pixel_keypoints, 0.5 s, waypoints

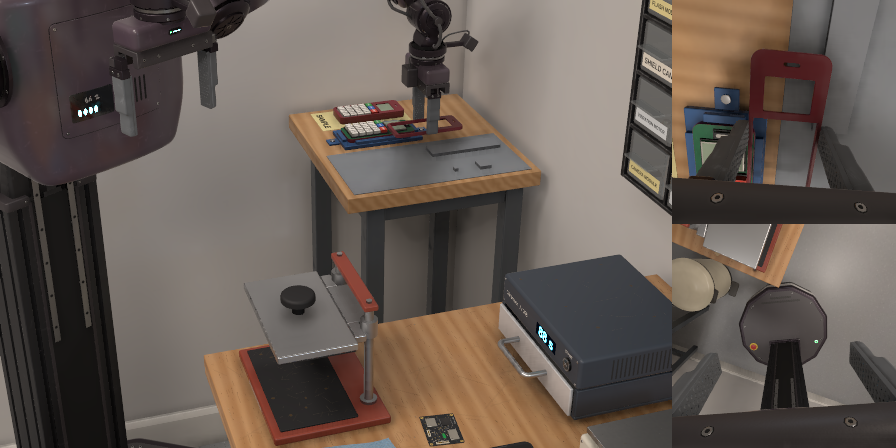R -203 -138 1364, 1 88 47, -71 34 -62, 110. L 169 -196 2123, 1 88 47, 30 45 -84, 59. Base. Camera 880, -1 -88 -47

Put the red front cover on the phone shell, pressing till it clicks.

R326188500 L545250514549349515537329512 B500500500
